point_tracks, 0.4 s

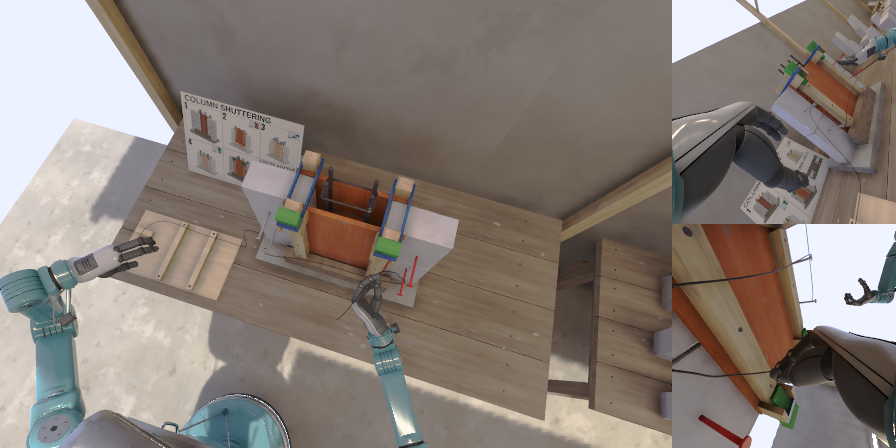R 104 135 902, 33 -91 -26, -93 -36 7, 0, tips 14 48 124, 23 44 123, 5 49 127. L -463 76 860, 40 -7 92, -76 54 37, 66, tips 15 -6 125, 21 -87 126, 4 -87 126. Base. Camera 1203, 2 -36 -93
0: (359.7, 317.2, 0.933)
1: (380.2, 278.5, 0.901)
2: (372.7, 275.5, 0.902)
3: (0.014, 0.048, 0.124)
4: (0.023, 0.044, 0.123)
5: (0.005, 0.049, 0.127)
10: (89.8, 263.8, 0.750)
11: (131.2, 263.8, 0.876)
12: (151.3, 245.7, 0.844)
13: (0.015, -0.006, 0.125)
14: (0.021, -0.087, 0.126)
15: (0.004, -0.087, 0.126)
base: (0.000, 0.000, 0.000)

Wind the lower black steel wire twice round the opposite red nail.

0: (352.4, 318.9, 0.960)
1: (366.1, 280.3, 0.921)
2: (358.8, 277.7, 0.927)
3: (0.017, 0.067, 0.115)
4: (0.019, 0.034, 0.119)
5: (0.005, 0.040, 0.122)
10: (89.3, 264.0, 0.750)
11: (130.8, 264.0, 0.876)
12: (150.8, 245.7, 0.843)
13: (0.015, -0.005, 0.125)
15: (0.005, -0.087, 0.126)
